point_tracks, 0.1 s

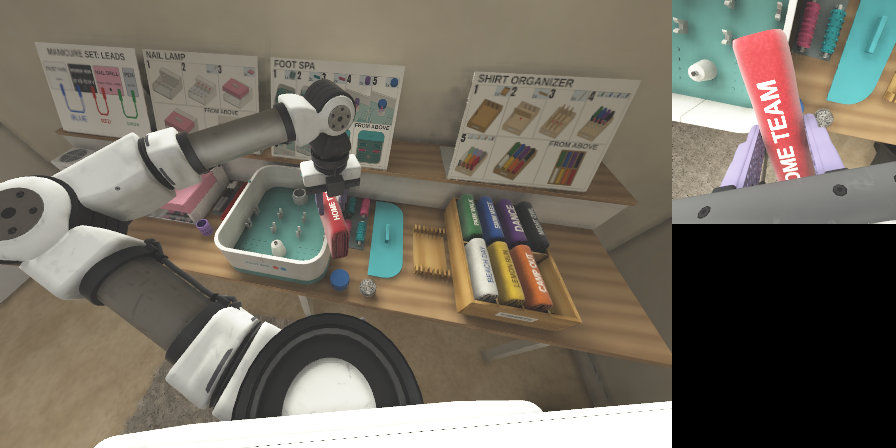R -11 -39 520, 0 62 79, 97 -20 16, 39. Base. Camera 643, 0 -62 -78
0: (329.3, 163.5, 0.426)
1: (318.0, 208.6, 0.515)
2: (342.5, 203.9, 0.524)
base: (0.000, 0.000, 0.000)

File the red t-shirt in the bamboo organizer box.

0: (334.9, 163.7, 0.425)
1: (325.7, 208.3, 0.516)
2: (344.8, 204.7, 0.523)
